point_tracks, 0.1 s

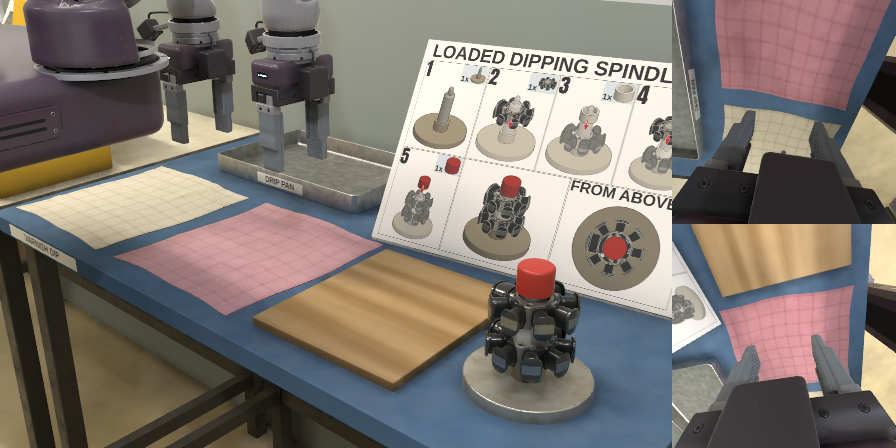R -50 -88 1005, 1 93 38, -71 28 -65, 63. L -191 -136 1134, 1 92 38, -70 28 -66, 66. Base. Camera 466, -2 -92 -38
0: (291.7, 58.0, 0.959)
1: (318.6, 146.5, 1.032)
2: (270.0, 161.0, 0.978)
10: (194.6, 42.0, 1.089)
11: (176.2, 133.5, 1.106)
12: (225.0, 121.3, 1.163)
base: (0.000, 0.000, 0.000)

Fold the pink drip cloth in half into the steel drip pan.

0: (291.2, 93.1, 0.975)
1: (317.9, 177.5, 1.048)
2: (270.1, 193.7, 0.994)
10: (196.2, 73.6, 1.104)
11: (178.2, 163.3, 1.121)
12: (226.3, 149.8, 1.178)
